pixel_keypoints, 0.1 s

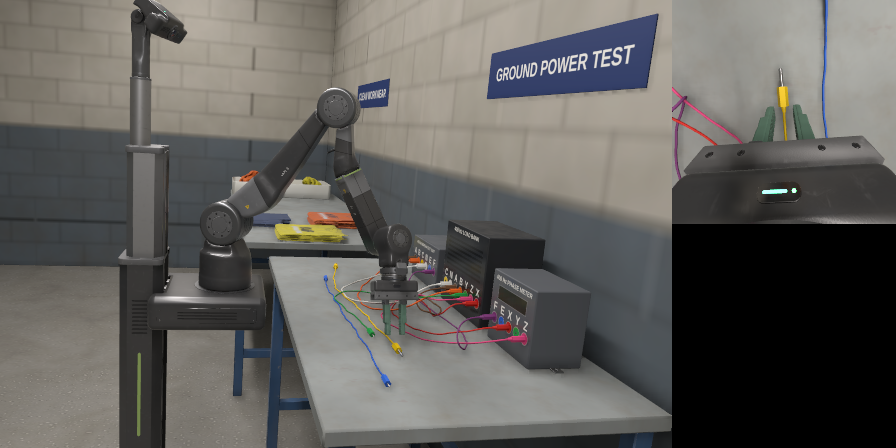R 145 261 1385, 0 99 -16, -98 -3 -20, 26. Base. Camera 1370, 7 -98 -17

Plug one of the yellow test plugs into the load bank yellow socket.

R556591499566664498549664498 B500500500
